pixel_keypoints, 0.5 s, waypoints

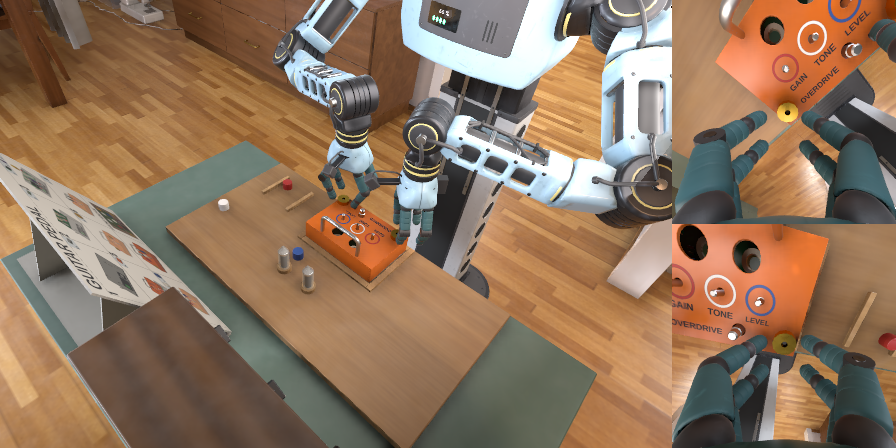R 25 -64 892, -3 69 72, -87 -38 33, 34, tips 18 -25 132, 19 26 131, -19 26 131, -19 -26 131. L 137 8 802, -2 71 71, 0 -71 71, 35, tips 19 26 131, 19 -26 131, -19 -25 131, -19 26 131. Base. Camera 665, 5 -71 -71

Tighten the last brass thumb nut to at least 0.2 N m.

R514385503523462503499447505t500497500i500500500m500500500r500500500 L577434524559491522578520527i500500500m500500500r500500500 B500500500
